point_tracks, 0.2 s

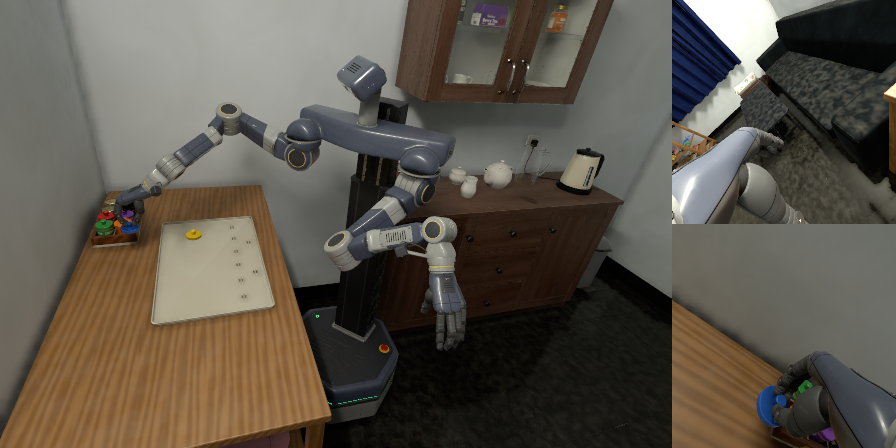R -676 -6 1258, -25 85 46, -94 -10 -33, 9, tips 15 35 124, 24 58 125, 6 60 125, -10 42 56, -22 42 51. L 238 251 943, -9 86 51, -17 -52 84, 96, tips 15 12 123, 21 -106 124, 4 -106 125, -13 -107 122, -28 -104 102. Base. Camera 817, 9 -86 -50
0: (128.8, 188.5, 1.203)
1: (133.7, 221.7, 1.263)
2: (123.7, 220.8, 1.253)
3: (0.015, 0.035, 0.124)
4: (0.024, 0.058, 0.125)
5: (0.006, 0.060, 0.125)
6: (-0.010, 0.042, 0.056)
7: (-0.022, 0.042, 0.051)
10: (443.5, 287.7, 0.882)
11: (423.2, 308.8, 0.991)
12: (441.6, 343.8, 0.894)
13: (0.015, 0.012, 0.123)
14: (0.021, -0.106, 0.124)
15: (0.004, -0.106, 0.125)
16: (-0.013, -0.107, 0.122)
17: (-0.028, -0.104, 0.102)
base: (0.000, 0.000, 0.000)

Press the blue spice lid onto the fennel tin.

0: (122.6, 180.1, 1.231)
1: (125.9, 212.9, 1.289)
2: (119.2, 212.2, 1.283)
3: (0.017, 0.050, 0.118)
4: (0.022, 0.050, 0.122)
5: (0.006, 0.053, 0.122)
6: (-0.011, 0.042, 0.056)
7: (-0.021, 0.042, 0.051)
10: (443.6, 287.8, 0.882)
11: (423.3, 308.8, 0.991)
12: (441.6, 343.9, 0.894)
